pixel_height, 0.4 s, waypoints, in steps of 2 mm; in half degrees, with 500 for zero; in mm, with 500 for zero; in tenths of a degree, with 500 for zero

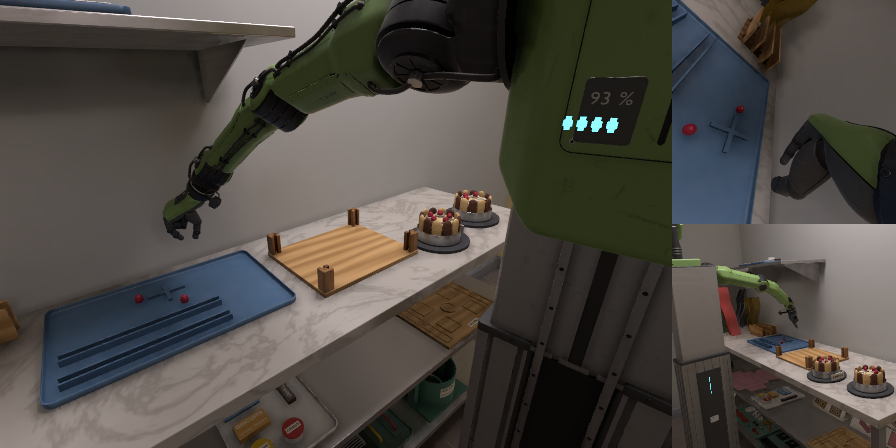R -403 372 822, -8 93 37, -98 0 -21, 10, tips 15 29 125, 15 65 125, 6 44 74, -10 40 66. Base. Camera 1323, -1 39 92, 100 3 0

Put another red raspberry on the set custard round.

R186236476497498498504t500495499i500504500m500500500r500500500 B500500500
